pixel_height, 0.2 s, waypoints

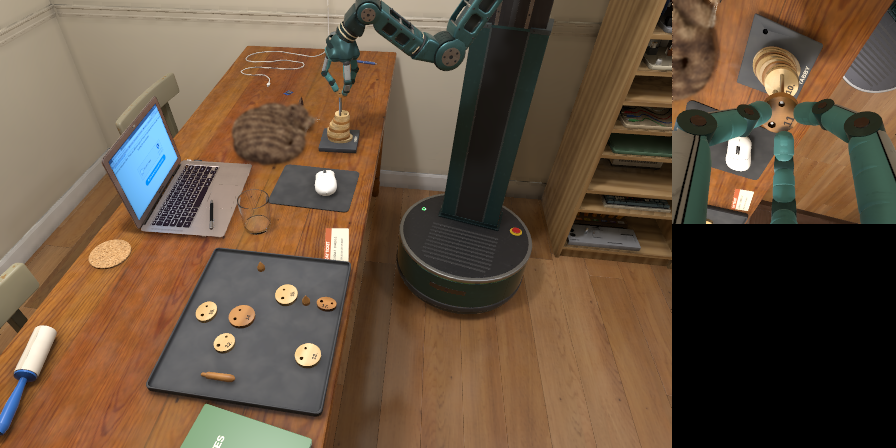R 7 634 1319, 0 100 0, 96 0 -27, 22, tips 0 -21 152, 16 9 152, -16 9 152. Base. Camera 827, -1 67 75, 100 2 0

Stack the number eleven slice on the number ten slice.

R342088190500500500485t500507497i491495496m510494495 B500500500
